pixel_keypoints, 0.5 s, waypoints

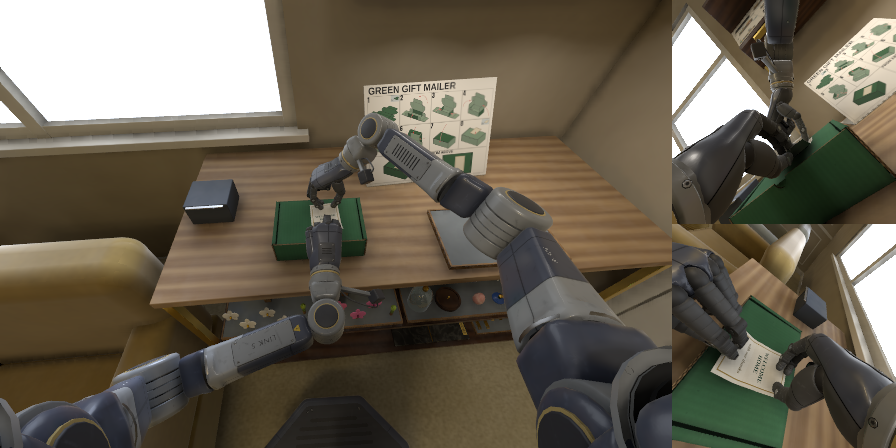R -25 -54 714, -1 64 77, -100 -2 1, 17, tips 15 29 123, 23 62 124, 6 62 123, -10 40 63, -21 40 57. L -19 11 649, -12 -28 95, -6 96 28, 0, tips 14 -40 123, 23 -52 124, 6 -50 125, -10 -43 56, -22 -42 51. Base. Head -3 50. Camera 598, 0 -64 -76

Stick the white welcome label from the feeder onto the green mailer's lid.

R489423516495474513484474513t500507500i500500500m500500501r500500495l500501496 L496529498491511500492495497t500504500i500496500m500495500r500500500l500500500 B500500500
